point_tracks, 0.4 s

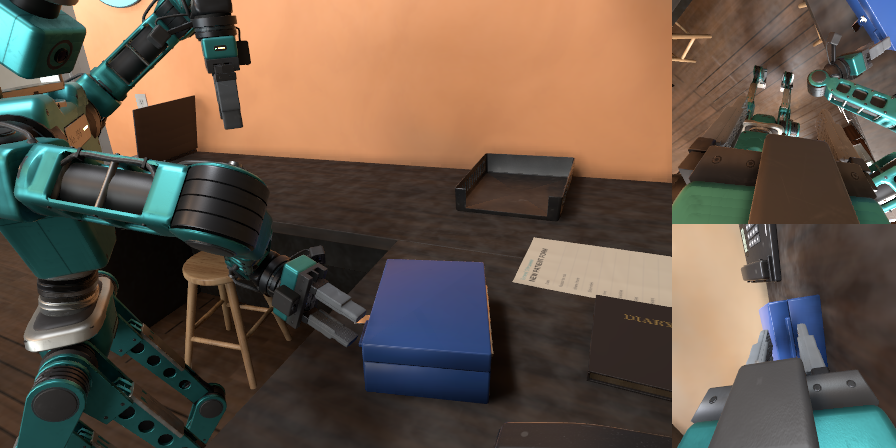R 21 148 696, 79 45 -41, -25 86 45, 36. L -176 -180 793, 9 92 39, 28 35 -89, 94. Camera 484, -8 -92 -39
0: (287.8, 283.0, 0.745)
1: (354.8, 309.1, 0.683)
2: (344.7, 338.3, 0.709)
10: (216.1, 37.9, 0.746)
11: (232.1, 120.4, 0.742)
12: (226.7, 110.1, 0.844)

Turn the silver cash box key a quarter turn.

0: (275.3, 281.8, 0.787)
1: (341.2, 303.4, 0.737)
2: (334.4, 326.5, 0.758)
10: (215.9, 37.8, 0.747)
11: (231.9, 120.3, 0.742)
12: (226.6, 110.0, 0.844)
